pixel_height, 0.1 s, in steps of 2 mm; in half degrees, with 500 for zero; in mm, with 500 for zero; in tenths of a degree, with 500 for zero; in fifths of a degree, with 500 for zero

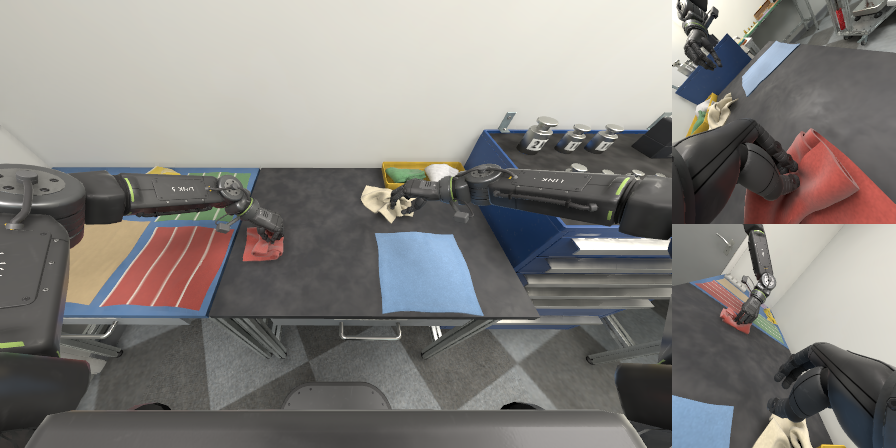R 175 445 429, -34 93 15, -84 -37 40, 20, tips 13 23 105, 20 56 106, 5 55 105, -8 34 55, -18 33 50. L -188 551 396, -7 100 0, -100 -7 2, 2, tips 12 -23 104, 19 -36 103, 4 -39 104, -8 -33 54, -18 -33 48. Base. Head 0 50. Camera 1376, 0 77 64, 100 0 0

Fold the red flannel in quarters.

R398207465500500500501t500500500i500500500m500500500r500500500l501500499 L276240411500500500498t503477493i498505497m500507495r500500497l500500498 B500500500 E501500
